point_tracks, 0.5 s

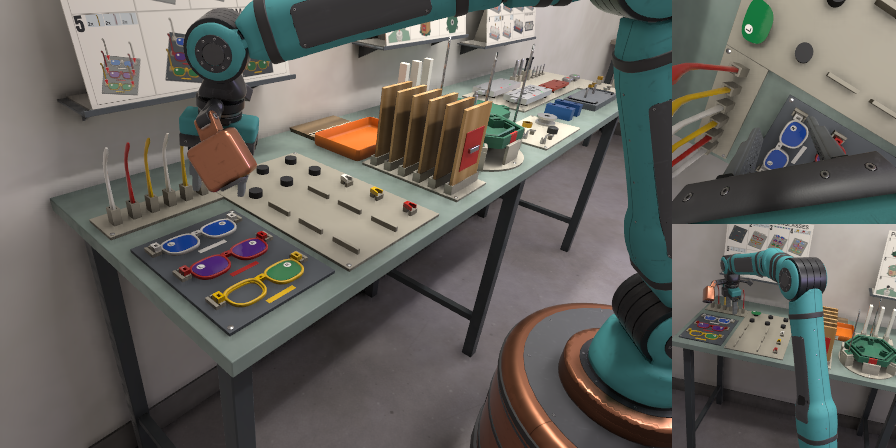R -192 -64 761, -15 81 57, 99 13 8, 62. Camera 1173, 6 -86 -51
0: (219.3, 115.3, 0.692)
1: (193.3, 180.5, 0.757)
2: (243.4, 187.3, 0.764)

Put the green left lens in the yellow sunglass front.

0: (240.0, 96.0, 0.792)
1: (214.3, 159.3, 0.842)
2: (250.7, 149.3, 0.894)
